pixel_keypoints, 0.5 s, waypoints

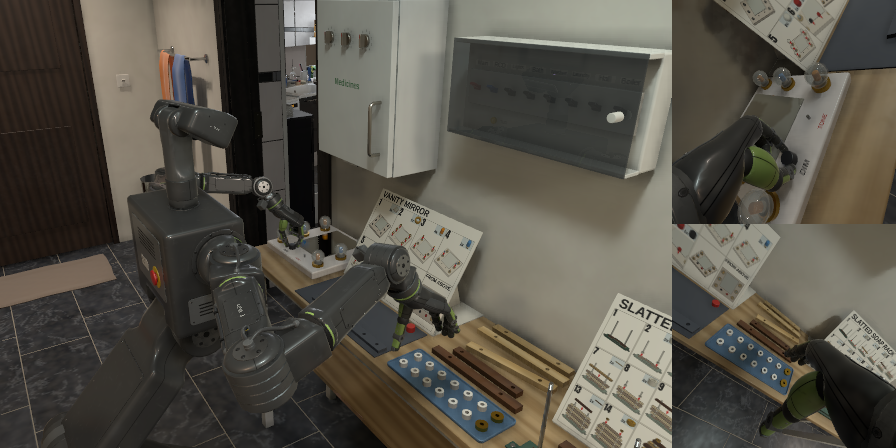R 165 222 1092, -1 93 38, 84 -20 51, 96, tips 15 -12 123, 21 106 124, 4 106 125, -13 107 122, -28 104 102. L -150 67 1886, -3 92 38, -100 -5 3, 9, tips 16 -31 124, 15 -65 125, 7 -45 62, -10 -43 56, -22 -42 51. Base. Camera 831, 0 -92 -38

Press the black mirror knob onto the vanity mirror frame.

R586585499t500500500 L456479500450528500462528500t500503500i500497500r500501500l501501501 B500500500
